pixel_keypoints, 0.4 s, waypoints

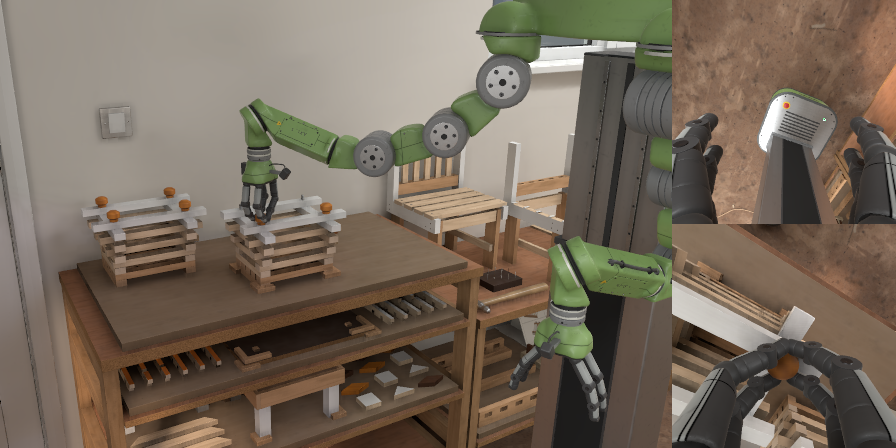R -192 -21 1727, 0 95 33, -49 28 -82, 0, tips 20 0 143, 18 8 145, -18 9 147, -18 -11 146. L 396 304 1212, -1 95 33, -77 -21 60, 126, tips 18 74 147, 18 -74 147, -18 -74 147, -18 74 147. Base. Camera 770, 1 -95 -33

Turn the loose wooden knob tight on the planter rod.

R423418501427484500422487501t498508496i500482491m500478489r500519491 L726662500680730500759774500 B500500500
